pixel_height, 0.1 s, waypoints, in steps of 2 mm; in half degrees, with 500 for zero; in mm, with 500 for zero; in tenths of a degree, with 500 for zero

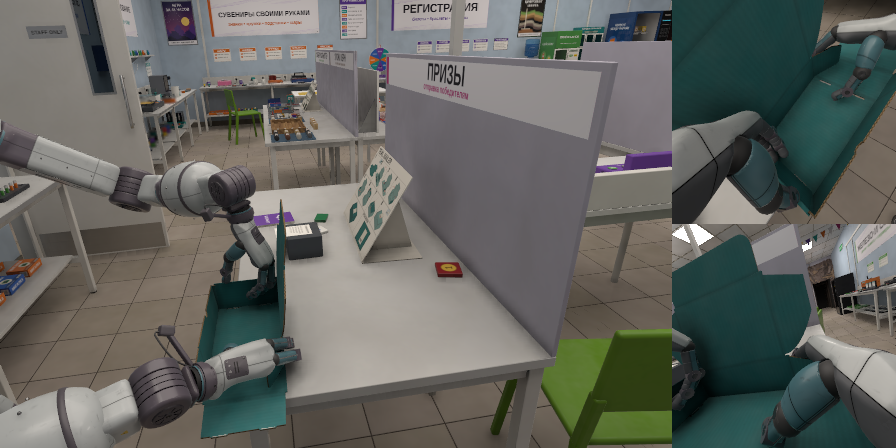R -168 596 713, 12 59 80, 97 -22 2, 78, tips 30 9 150, 30 107 155, 6 109 155. L -258 541 908, -46 88 10, -86 -47 19, 52, tips 22 -22 153, 30 -93 154, 5 -96 155. Base. Camera 1400, -1 39 92, 100 3 0

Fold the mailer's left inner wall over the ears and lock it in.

R266357395499500499507t488491499i500498500m500499499 L240287423500500500499t499499500i500500500m499499500 B500500499
